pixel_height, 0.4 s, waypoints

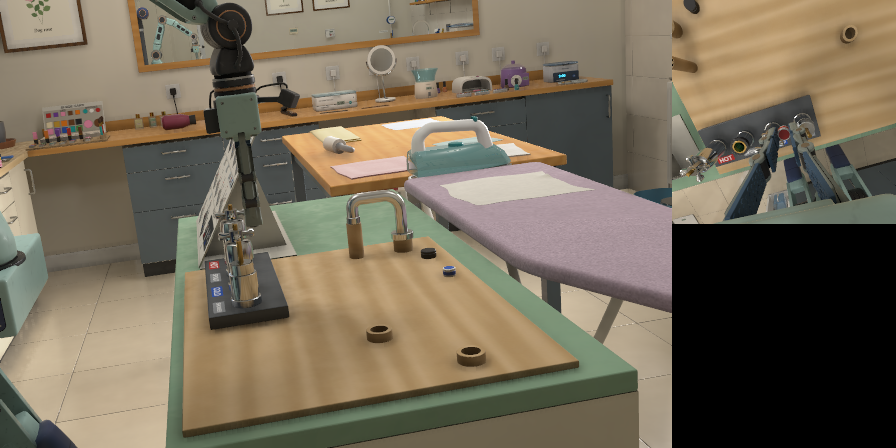R -159 269 1219, 1 100 -1, 13 -1 -99, 19. Base. Camera 436, -2 24 97, 99 10 0

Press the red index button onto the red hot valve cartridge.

R231174203501500501490 B500500500
